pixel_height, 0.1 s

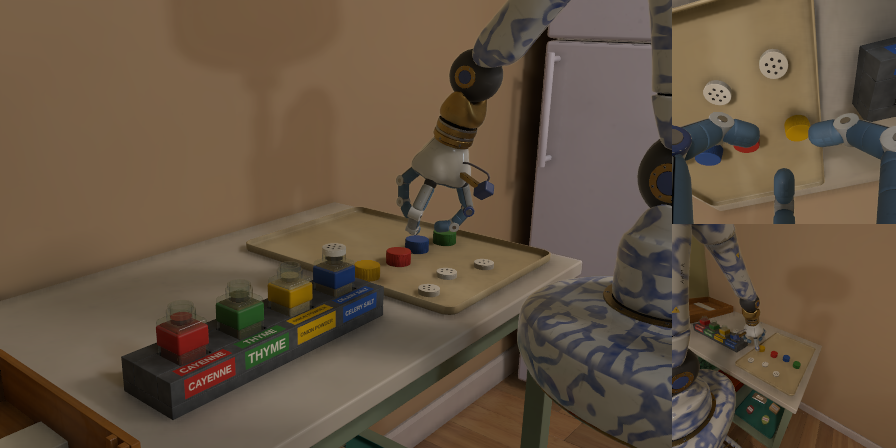R 132 336 1084, -26 95 18, -96 -24 -12, 44, tips 0 -30 133, 26 15 133, -26 15 133. Base. Camera 444, 0 29 96, 100 0 0

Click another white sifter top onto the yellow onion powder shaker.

R441229093499509494500t500499500i500500500m500500501 B500500500
